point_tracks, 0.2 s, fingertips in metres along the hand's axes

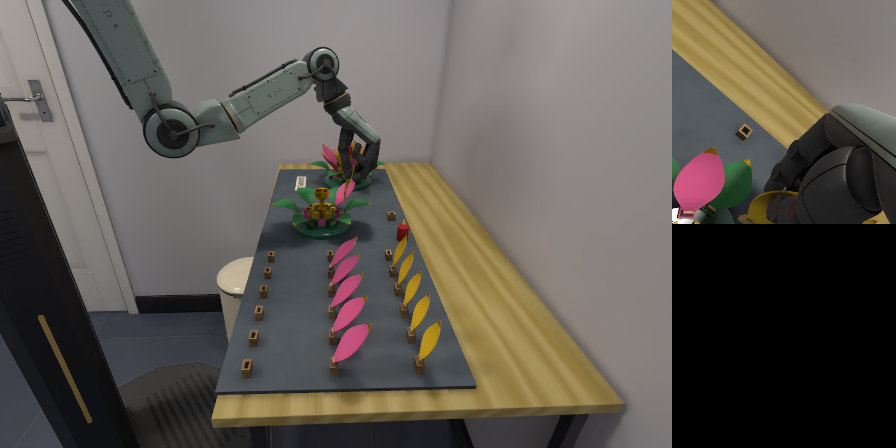R 41 -129 957, -19 91 38, 98 14 14, 0, tips 19 48 148, 30 64 150, 8 65 150, -13 52 68. Base. Camera 509, 0 -88 -47
0: (361.5, 124.0, 0.911)
1: (347.4, 171.2, 0.955)
2: (355.2, 172.5, 0.958)
3 thumb: (0.019, 0.048, 0.148)
4 index: (0.030, 0.064, 0.150)
5 middle: (0.008, 0.065, 0.150)
6 ring: (-0.013, 0.052, 0.068)
base: (0.000, 0.000, 0.000)

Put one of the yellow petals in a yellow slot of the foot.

0: (352.0, 126.8, 0.937)
1: (338.3, 172.6, 0.982)
2: (345.8, 173.9, 0.984)
3 thumb: (0.020, 0.054, 0.146)
4 index: (0.030, 0.061, 0.149)
5 middle: (0.008, 0.062, 0.148)
6 ring: (-0.013, 0.051, 0.068)
